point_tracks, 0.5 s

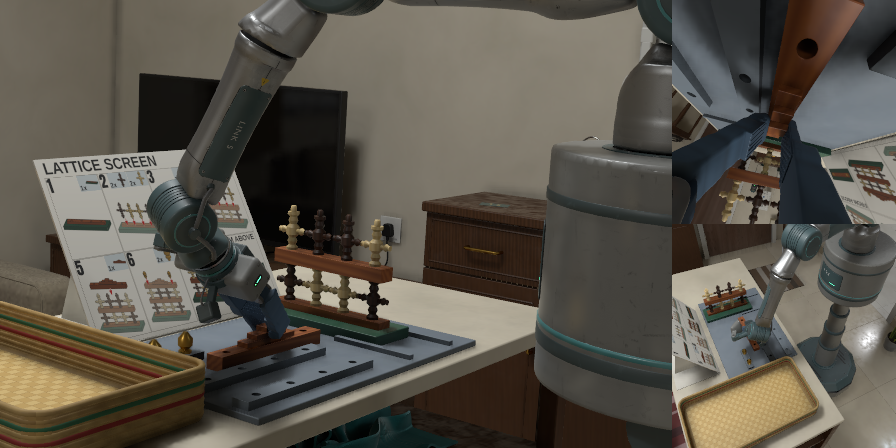R -104 145 1609, 39 63 68, -79 -15 59, 19. Base. Camera 1329, 5 -98 -17
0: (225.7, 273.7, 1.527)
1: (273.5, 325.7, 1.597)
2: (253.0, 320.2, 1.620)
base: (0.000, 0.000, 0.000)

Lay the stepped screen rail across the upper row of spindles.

0: (229.7, 246.5, 1.519)
1: (270.0, 297.9, 1.598)
2: (258.9, 295.4, 1.609)
